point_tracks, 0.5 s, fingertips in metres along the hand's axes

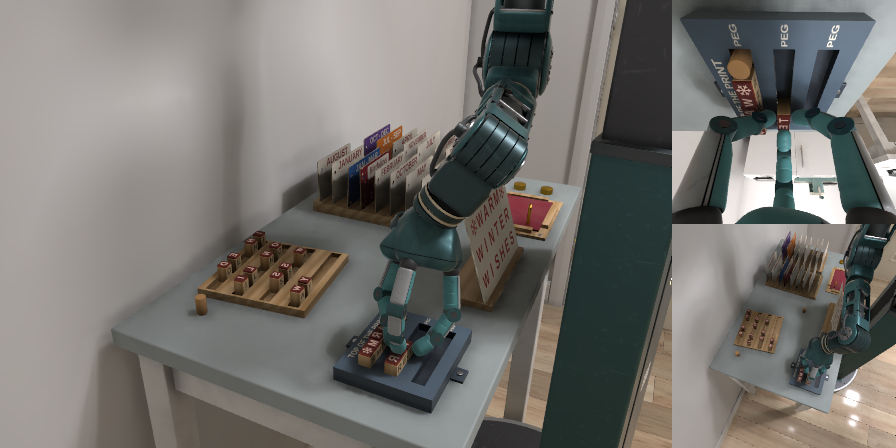R 81 139 708, -20 98 4, 55 14 -82, 20, tips 0 -20 152, 17 10 152, -13 8 151. Base. Camera 472, -1 -90 -43
0: (423.0, 240.7, 0.703)
1: (392.1, 333.9, 0.724)
2: (413.9, 344.3, 0.691)
3 thumb: (0.000, -0.020, 0.152)
4 index: (0.017, 0.010, 0.152)
5 middle: (-0.013, 0.008, 0.151)
base: (0.000, 0.000, 0.000)

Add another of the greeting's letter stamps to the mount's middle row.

0: (424.0, 231.1, 0.697)
1: (391.7, 324.9, 0.720)
2: (416.2, 336.0, 0.683)
3 thumb: (0.000, -0.025, 0.152)
4 index: (0.019, 0.011, 0.152)
5 middle: (-0.015, 0.008, 0.151)
